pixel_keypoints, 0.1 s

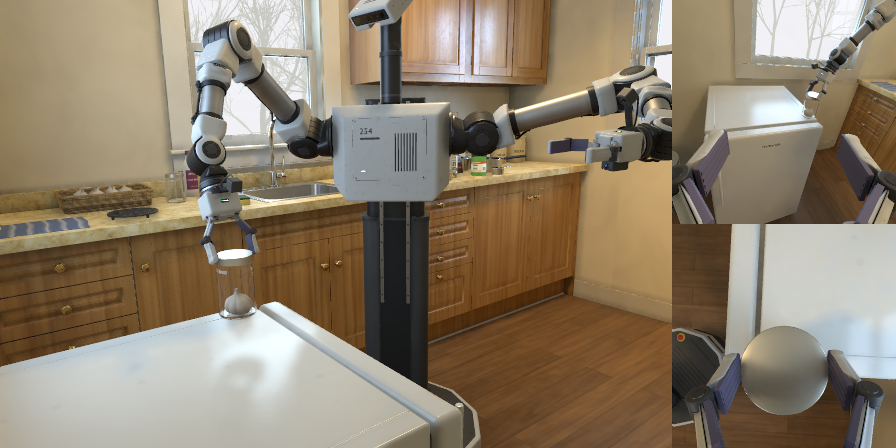R -206 64 1009, 30 94 -15, -78 15 -61, 78. L 433 -136 933, -97 14 -19, -22 -28 93, 96. Camera 1234, -3 -98 -20

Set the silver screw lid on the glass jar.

R382463500423538505372554494 L782381499709384500749398499
